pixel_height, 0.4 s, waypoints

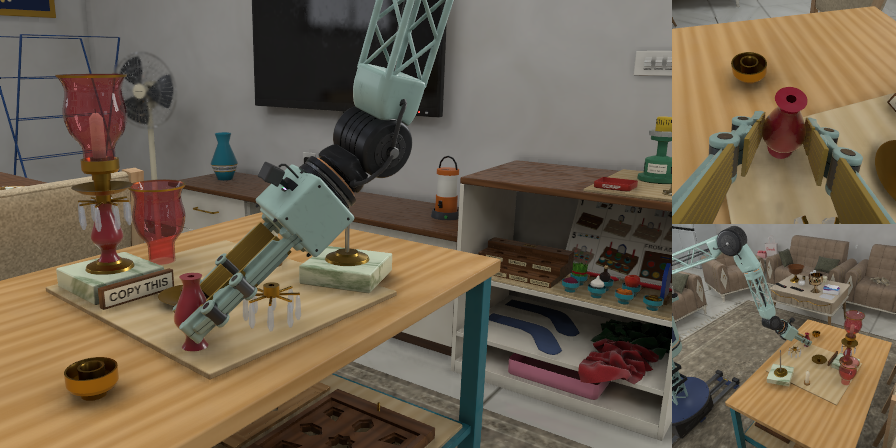R -187 334 793, -70 65 -28, -37 0 93, 50. Base. Camera 390, 0 26 97, 100 0 0

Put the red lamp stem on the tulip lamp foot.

R200294080500501500490 B500500500
